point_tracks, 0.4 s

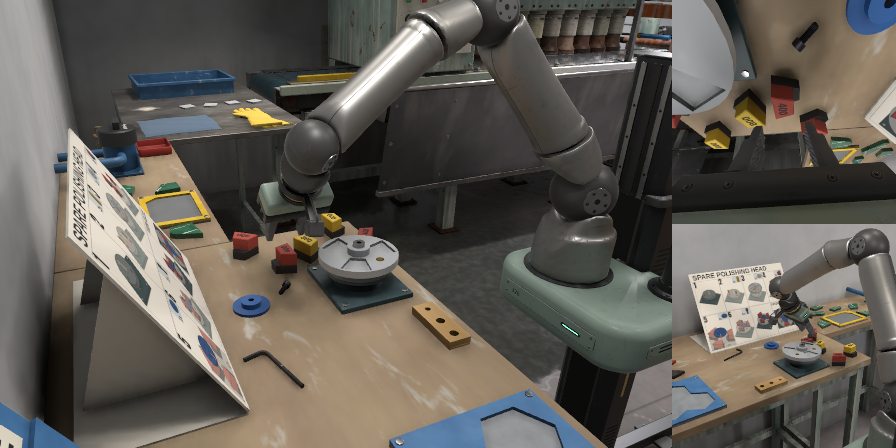R -89 11 932, -25 53 81, -91 17 -39, 47. Base. Camera 471, 1 -91 -41
0: (297.2, 189.1, 0.834)
1: (302.2, 225.8, 0.945)
2: (265.8, 232.5, 0.919)
base: (0.000, 0.000, 0.000)

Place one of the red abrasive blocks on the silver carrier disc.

0: (296.2, 194.5, 0.838)
1: (301.4, 230.4, 0.949)
2: (265.1, 237.2, 0.923)
